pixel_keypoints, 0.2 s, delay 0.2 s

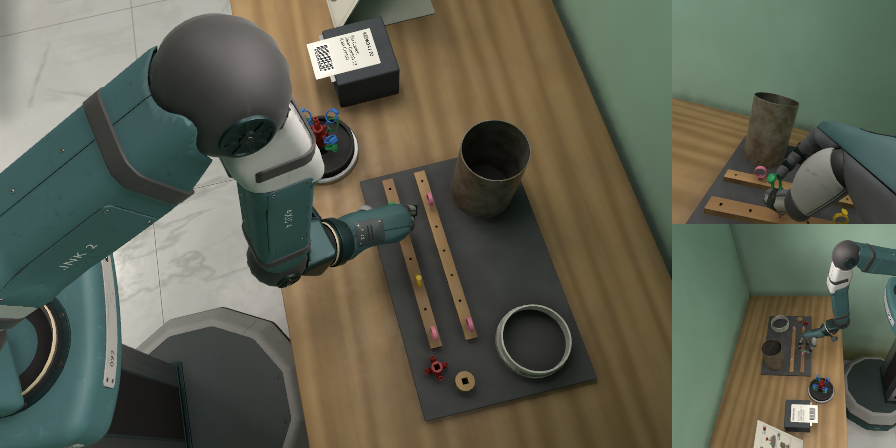R 90 -19 918, 28 -17 95, 95 -8 -29, 8, tips 16 30 124, 16 62 125, 7 45 65. Base. Camera 945, -8 -36 -93

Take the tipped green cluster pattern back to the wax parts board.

R559536504570493496583497499t500506499i501494498m500500500 B500500500
